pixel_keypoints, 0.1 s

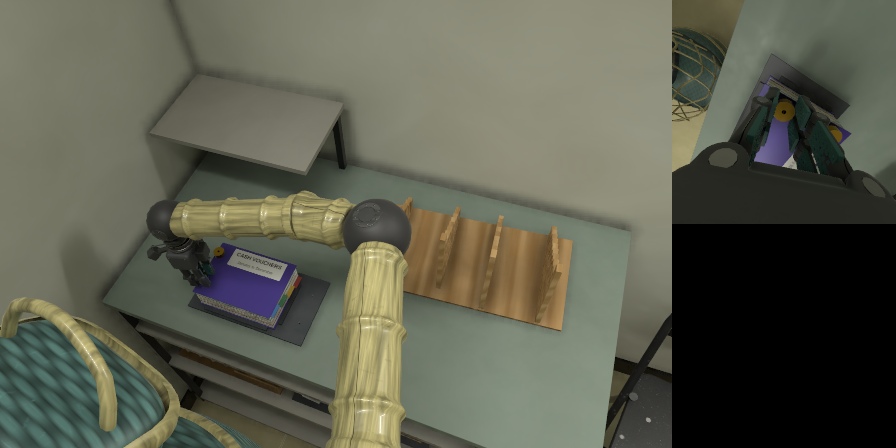R -331 125 1330, 10 58 81, 14 -81 56, 23. Base. Camera 1213, -11 -58 -80

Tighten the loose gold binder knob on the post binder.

R349535501361583504370566497
